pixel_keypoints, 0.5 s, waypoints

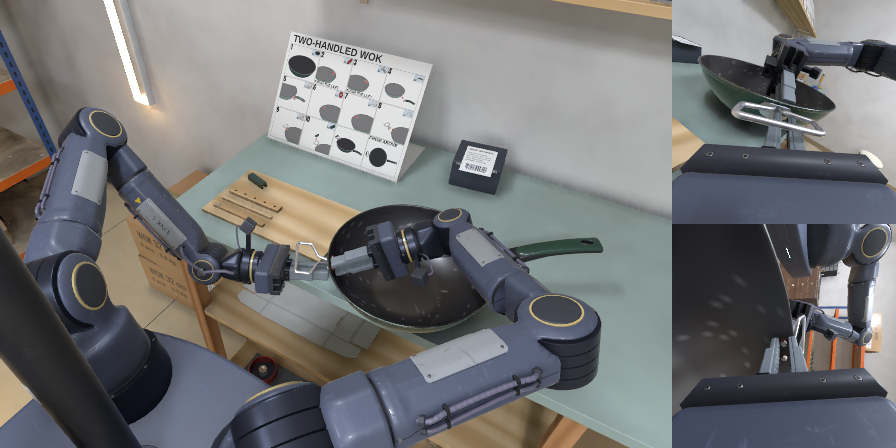R 7 79 898, -94 29 20, -34 -67 -66, 13. L -26 93 908, 100 7 -6, -9 45 -89, 7. Base. Camera 746, 0 -74 -67

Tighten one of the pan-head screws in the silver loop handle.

R563534499504565497501555502 L425563500485575503487566497 B500500500
